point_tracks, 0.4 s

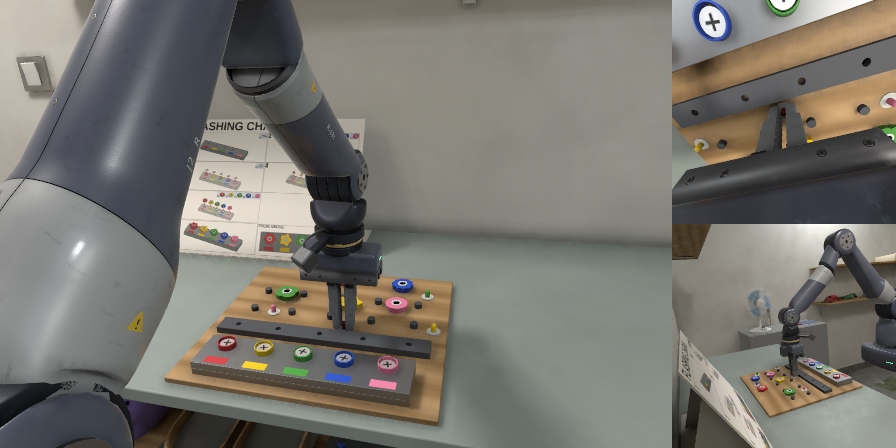R 12 143 713, 5 93 36, -96 -6 26, 8. Base. Camera 417, -5 -93 -36
0: (339.3, 245.4, 0.669)
1: (352.0, 319.6, 0.709)
2: (333.7, 317.6, 0.717)
base: (0.000, 0.000, 0.000)

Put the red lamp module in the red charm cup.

0: (339.0, 239.1, 0.665)
1: (351.3, 314.0, 0.706)
2: (333.9, 312.1, 0.713)
